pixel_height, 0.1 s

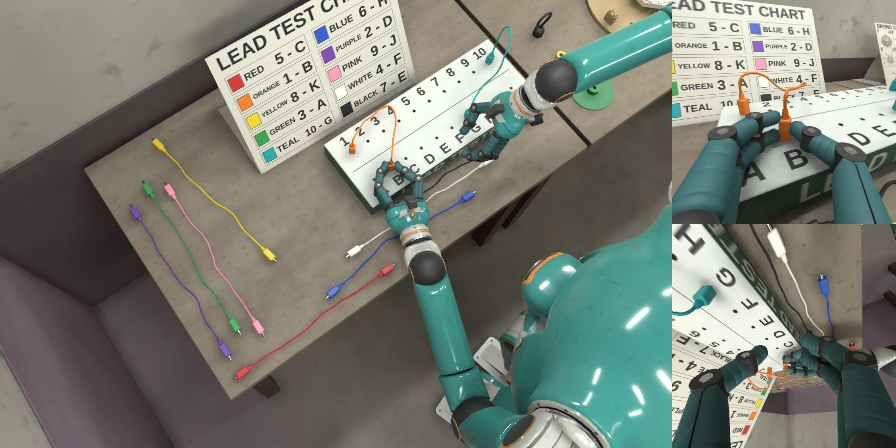R 263 1217 585, -49 87 -8, 15 0 -99, 35, tips 0 -27 145, 12 26 147, -12 26 147. L 110 1283 552, -27 10 96, 96 6 26, 8, tips 0 14 144, 12 -12 146, -12 -11 147. Base. Camera 1351, 0 95 32, 100 0 0

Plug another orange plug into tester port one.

R468140135500500500501t500500500i500500500m500500500 L390169067498500499492t500487494i500511495m500512495 B500500500
